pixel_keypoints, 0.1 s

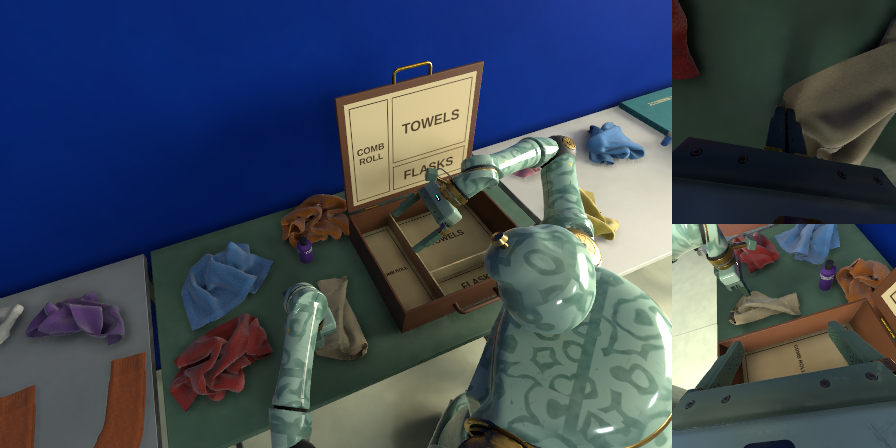R 175 13 938, -71 61 36, -29 -71 64, 110. L -54 300 951, 4 64 76, 92 -32 22, 1. Base. Camera 924, -5 -66 -75

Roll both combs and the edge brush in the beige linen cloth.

R610460500 L473647499480678498474681499 B500500500
